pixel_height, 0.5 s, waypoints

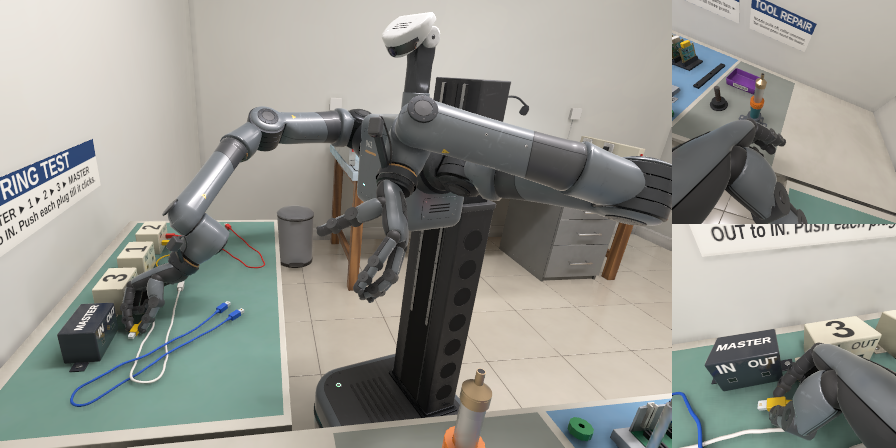R -373 494 663, -8 78 -62, -95 13 28, 2, tips 18 31 123, 24 56 124, 6 44 72, -13 40 63. L 24 256 523, -76 62 -18, -51 -41 76, 96, tips 17 13 122, 29 -106 123, 6 -107 125, -18 -107 121. Base. Camera 506, 2 36 93, 100 -5 0

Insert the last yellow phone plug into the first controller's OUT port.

R141308039495512500498t500505499i500497499m500500495r500501496 L342256251 B500500501
